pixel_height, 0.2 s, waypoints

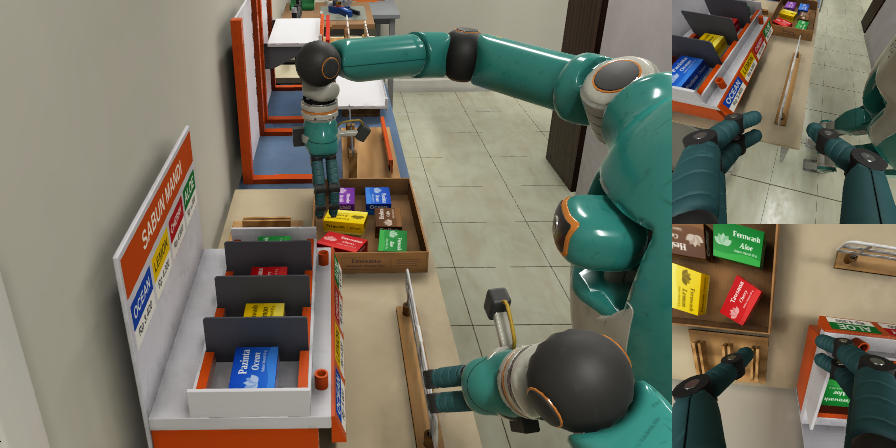R -28 511 1061, 1 100 -1, 17 -1 -98, 68, tips 0 -43 145, 12 42 147, -12 42 146. L 139 480 547, -13 66 74, 98 -1 18, 49, tips 0 34 146, 12 -33 147, -12 -33 147. Base. Camera 683, 0 47 88, 100 1 0

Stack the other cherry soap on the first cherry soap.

R331204137501532500501t500499500i500500500m500500500 L473383203500500500501t500501500i500499500m500499500 B500500500
